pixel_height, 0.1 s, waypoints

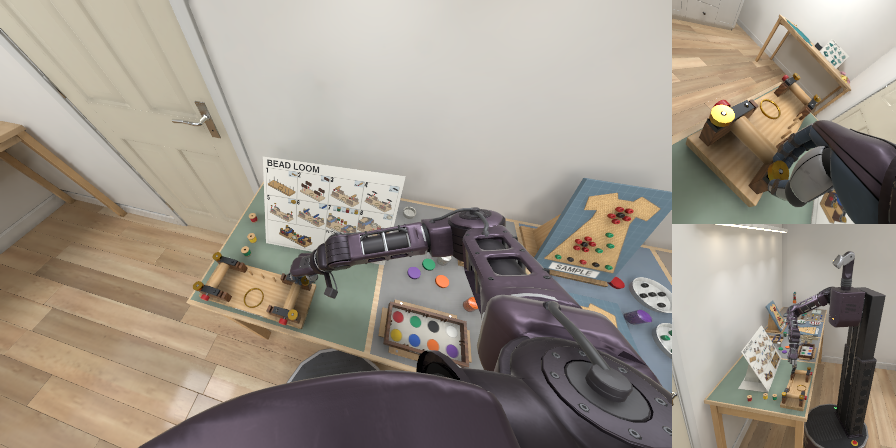R -87 611 232, 1 100 -1, -98 1 18, 18, tips 11 24 104, 21 54 106, 5 56 105, -8 34 50, -18 33 45. Base. Head -8 55. Camera 698, 0 82 57, 100 0 0

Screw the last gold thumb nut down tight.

R305280087501532500485t504515495i498491497m500492497r500501499l500500499 B500500500 E499500
